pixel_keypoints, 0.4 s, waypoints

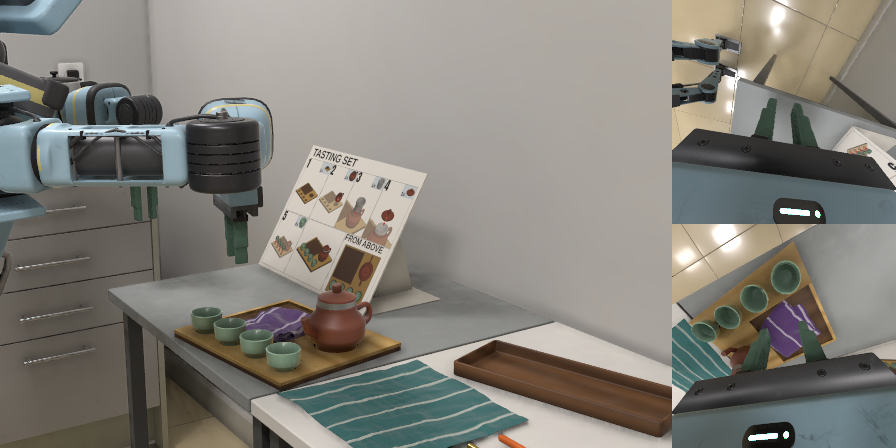R -167 48 1587, 2 97 25, -38 -23 90, 40. L -393 -21 1938, 1 97 23, 78 -15 60, 22. Base. Camera 579, 0 -97 -24

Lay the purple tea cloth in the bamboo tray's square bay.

R408469526407580522418559531 L306397500319481500301485500 B500500500
